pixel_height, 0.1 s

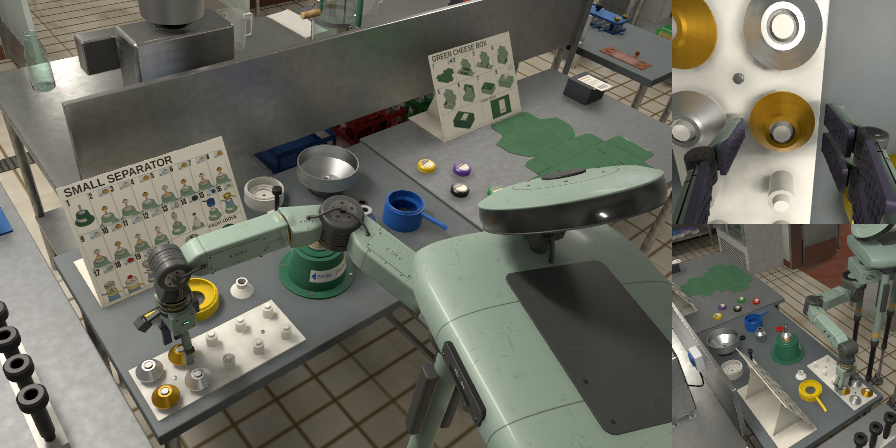R -259 1086 824, -1 100 0, -62 0 79, 66. Base. Camera 1130, 5 65 76, 100 -8 0

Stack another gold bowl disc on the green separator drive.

R180348035 B500500500
